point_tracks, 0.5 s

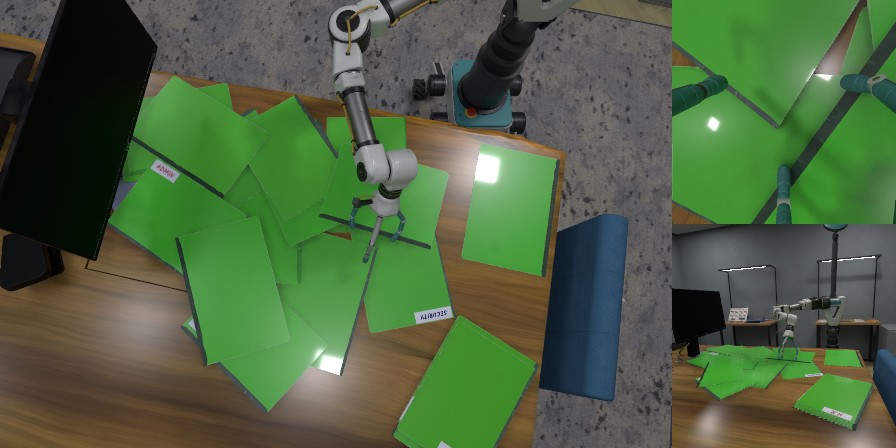R 98 49 1413, -18 64 74, 24 -70 67, 125, tips 0 -69 200, 60 34 200, -60 34 200. Base. Camera 1418, 1 -25 -97
0: (380.1, 212.2, 1.323)
1: (364.3, 259.4, 1.364)
2: (374.5, 222.2, 1.461)
3: (0.000, -0.069, 0.200)
4: (0.060, 0.034, 0.200)
5: (-0.060, 0.034, 0.200)
base: (0.000, 0.000, 0.000)

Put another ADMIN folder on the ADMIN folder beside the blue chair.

0: (383.4, 181.5, 1.346)
1: (368.4, 229.1, 1.386)
2: (378.7, 194.3, 1.483)
4: (0.060, 0.035, 0.200)
5: (-0.060, 0.035, 0.200)
